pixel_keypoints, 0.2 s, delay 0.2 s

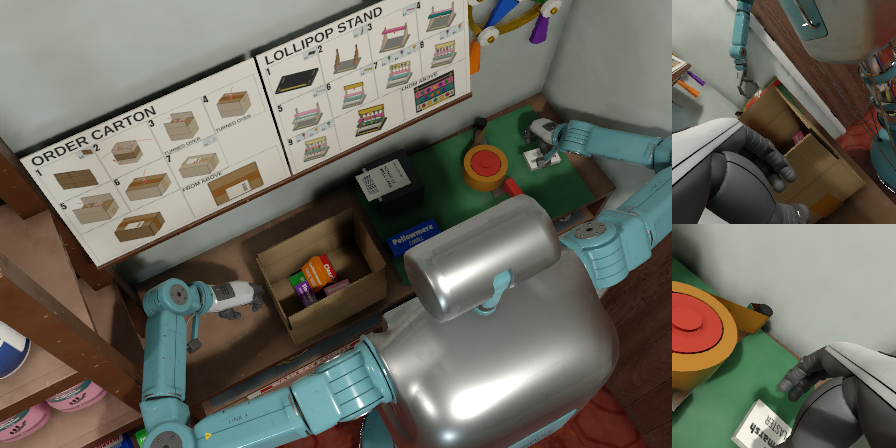R 499 -180 1810, 6 46 89, -31 -84 45, 64, tips 15 8 124, 21 86 125, 4 86 125. L -189 179 1517, 11 40 91, -87 48 -11, 24, tips 15 -27 124, 21 -66 125, 4 -66 125. Base. Camera 1648, -5 -43 -90

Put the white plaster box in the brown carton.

R715346506713409505697366507t500499500i500500500m500500500 L395600500t500500500i500500500m500500500
